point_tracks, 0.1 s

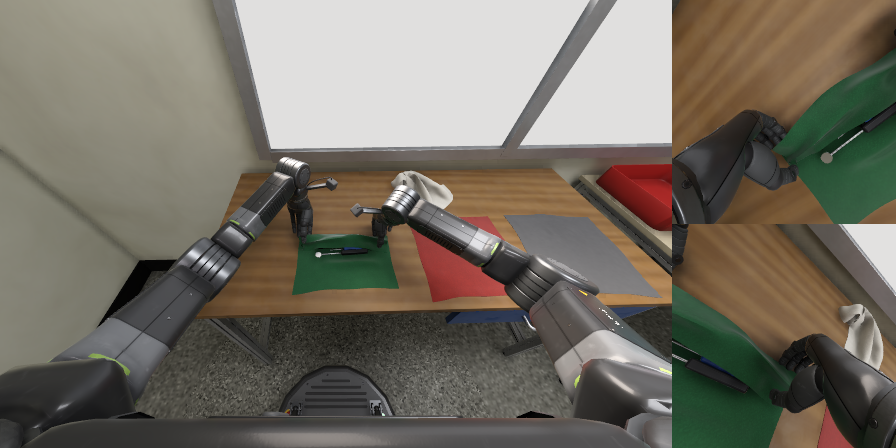R 136 47 728, 1 79 61, -2 -61 79, 40, tips 15 20 124, 21 74 125, 4 74 126, -13 75 121, -27 77 109. L -98 42 721, -3 99 16, -4 16 -99, 40, tips 15 -19 124, 21 -75 126, 4 -74 125, -13 -75 121, -27 -77 109. Base. Head 0 49. Camera 1444, 0 -65 -76
0: (381.4, 206.3, 0.655)
1: (378.6, 243.6, 0.705)
2: (375.5, 231.4, 0.752)
3: (0.015, 0.020, 0.124)
4: (0.021, 0.074, 0.125)
5: (0.004, 0.074, 0.126)
6: (-0.013, 0.075, 0.121)
7: (-0.027, 0.077, 0.109)
10: (304.8, 198.6, 0.702)
11: (302.9, 238.1, 0.692)
12: (306.2, 234.0, 0.751)
13: (0.015, -0.019, 0.124)
14: (0.021, -0.075, 0.126)
15: (0.004, -0.074, 0.125)
16: (-0.013, -0.075, 0.121)
17: (-0.027, -0.077, 0.109)
base: (0.000, 0.000, 0.000)
head: (-0.001, 0.849)

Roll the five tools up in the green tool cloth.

0: (382.0, 208.4, 0.650)
1: (378.7, 244.6, 0.706)
2: (375.7, 231.6, 0.751)
3: (0.015, 0.020, 0.125)
5: (0.004, 0.075, 0.125)
7: (-0.027, 0.078, 0.109)
10: (304.5, 198.8, 0.701)
11: (302.9, 238.4, 0.691)
12: (306.0, 234.3, 0.750)
